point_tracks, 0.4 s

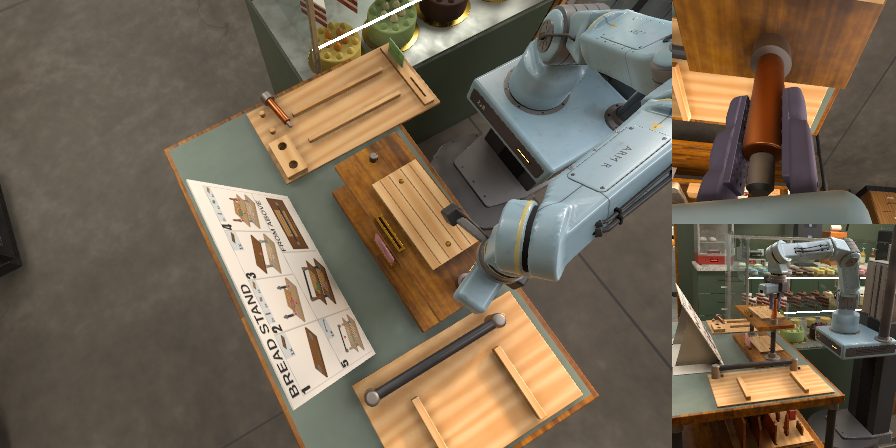R 233 78 606, 5 32 95, 61 -76 22, 20. Base. Camera 853, -5 -32 -95
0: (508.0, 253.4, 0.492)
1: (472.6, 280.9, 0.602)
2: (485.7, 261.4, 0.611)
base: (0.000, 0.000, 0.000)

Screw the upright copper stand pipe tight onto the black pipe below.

0: (512.7, 258.7, 0.489)
1: (476.7, 276.4, 0.603)
2: (489.1, 274.6, 0.603)
